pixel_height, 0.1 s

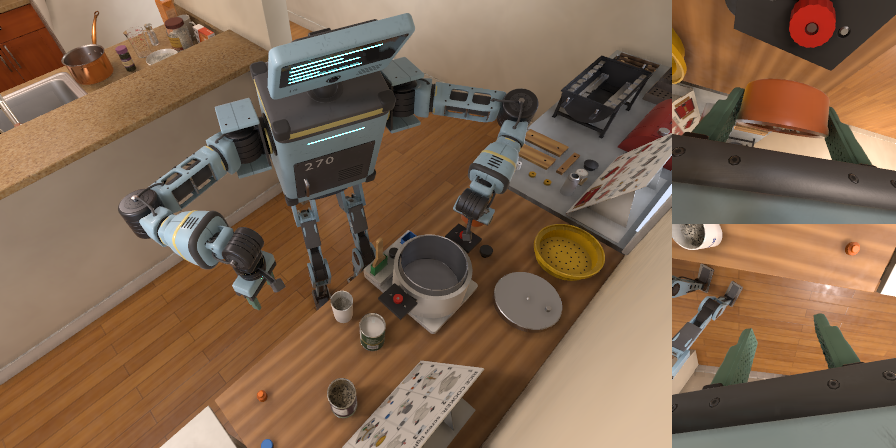R -248 899 486, 0 100 1, -42 1 -91, 62. L 383 1030 817, 30 83 47, -83 -2 56, 81. Base. Camera 1209, -5 79 62, 100 7 0

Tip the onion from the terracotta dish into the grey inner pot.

R263293310500500500500 L465220196498519500494 B500500500
